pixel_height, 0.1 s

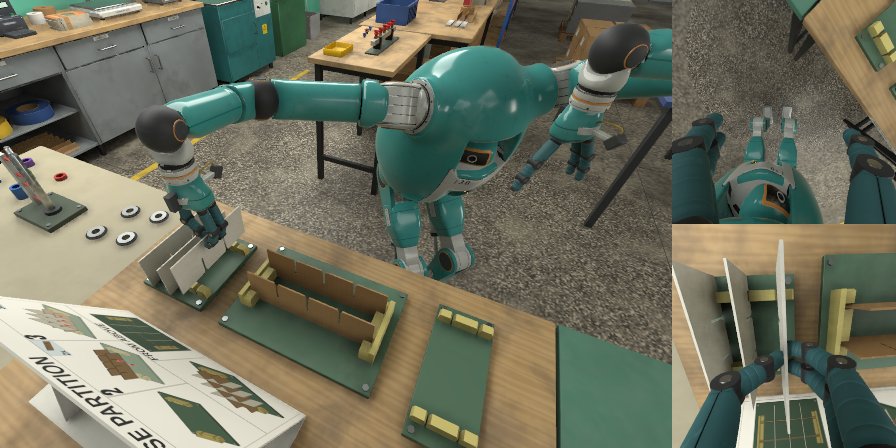R -252 485 473, 7 100 -3, 90 -8 -43, 0, tips 0 -6 144, 12 7 146, -12 7 146. L 430 380 548, 0 100 0, -94 0 -33, 126, tips 0 75 145, 12 -74 147, -12 -74 147. Base. Camera 602, 1 68 73, 100 -2 0

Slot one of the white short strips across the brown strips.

R208223160500500500501t500527482i500478488m500477487 L547176222 B500500500
